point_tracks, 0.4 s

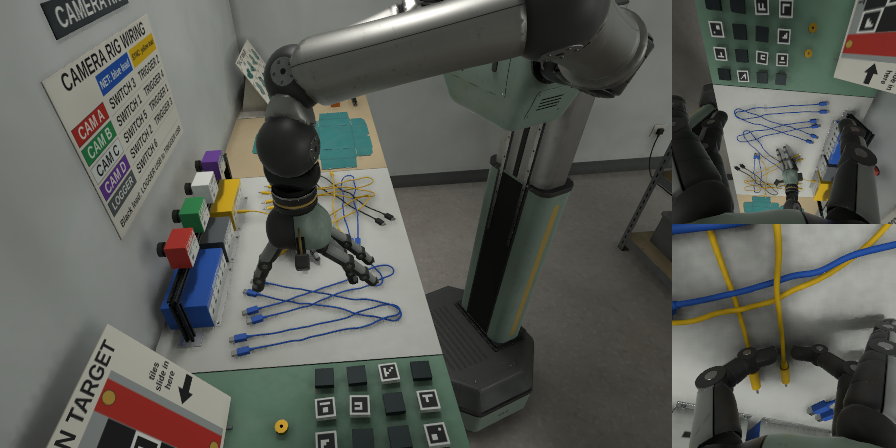R -134 73 1191, 4 85 53, 65 38 -66, 12, tips 0 -16 129, 23 100 131, 0 14 131, -23 102 129. L -47 87 631, 5 78 62, -100 7 -2, 126, tips 0 76 145, 23 -102 129, 0 -74 147, -23 -102 129. Base. Camera 791, -5 -78 -62
0: (285.7, 212.9, 1.128)
1: (286.7, 245.4, 1.202)
2: (292.9, 250.0, 1.180)
3: (0.000, -0.016, 0.129)
4: (0.023, 0.100, 0.131)
5: (0.000, 0.014, 0.131)
6: (-0.023, 0.102, 0.129)
10: (297.0, 218.3, 0.557)
11: (258.5, 282.1, 0.630)
12: (351.1, 275.0, 0.633)
13: (0.000, 0.076, 0.145)
14: (0.023, -0.102, 0.129)
15: (0.000, -0.074, 0.147)
16: (-0.023, -0.102, 0.129)
base: (0.000, 0.000, 0.000)

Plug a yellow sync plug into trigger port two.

0: (283.8, 214.1, 1.125)
1: (284.9, 246.7, 1.199)
2: (291.1, 251.3, 1.178)
4: (0.023, 0.103, 0.129)
10: (297.1, 218.2, 0.557)
11: (258.5, 282.0, 0.630)
12: (351.1, 275.0, 0.633)
14: (0.023, -0.102, 0.130)
16: (-0.023, -0.102, 0.130)
